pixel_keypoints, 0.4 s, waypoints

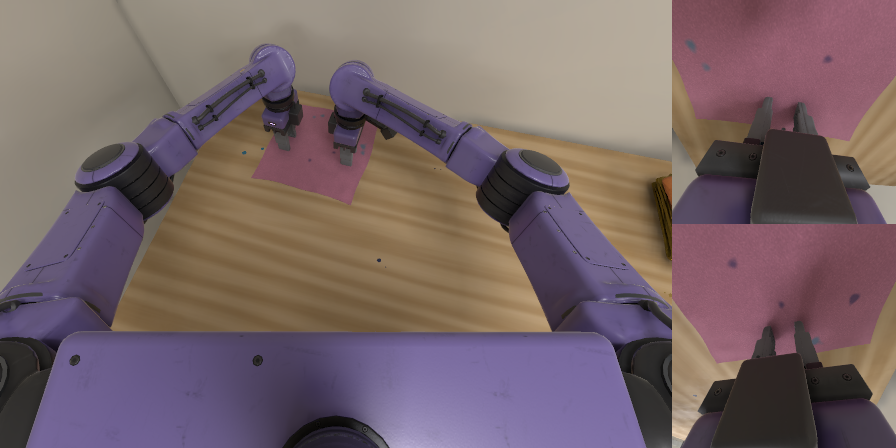R 31 -170 778, 0 41 91, 29 -87 39, 30. L -122 -212 797, 0 40 91, -30 87 -39, 33. Base. Head 0 66. Camera 656, 0 -41 -91

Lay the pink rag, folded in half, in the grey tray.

R514344502 L443319502448383504454362500 B500500500 E500499
